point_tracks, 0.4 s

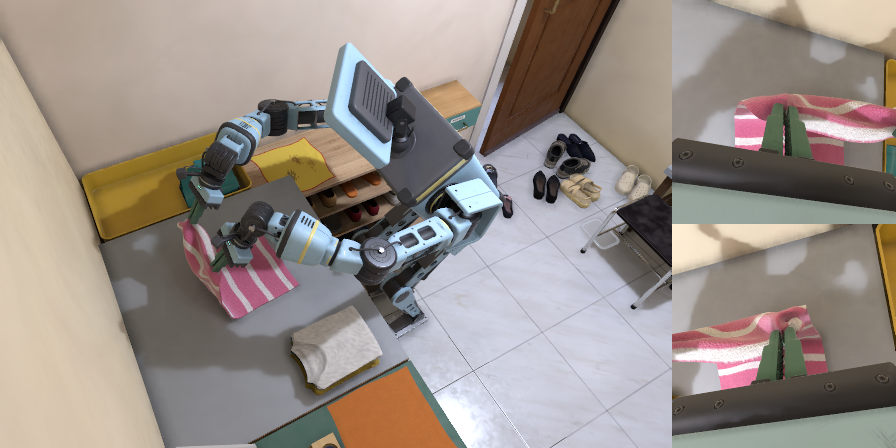R -409 -16 1492, -47 79 40, -55 -61 56, 4. L -320 112 1394, -61 60 52, -41 -80 44, 4. Base. Camera 1754, 4 -60 -80
0: (208.0, 183.2, 1.444)
1: (194.1, 220.1, 1.485)
2: (190.7, 214.9, 1.499)
10: (238.5, 238.8, 1.332)
11: (214.0, 261.0, 1.400)
12: (216.8, 268.6, 1.389)
base: (0.000, 0.000, 0.000)

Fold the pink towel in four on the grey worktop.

0: (219.2, 180.9, 1.458)
1: (206.1, 216.9, 1.505)
2: (203.3, 212.6, 1.516)
10: (250.5, 234.4, 1.348)
11: (227.7, 257.8, 1.418)
12: (230.2, 263.9, 1.409)
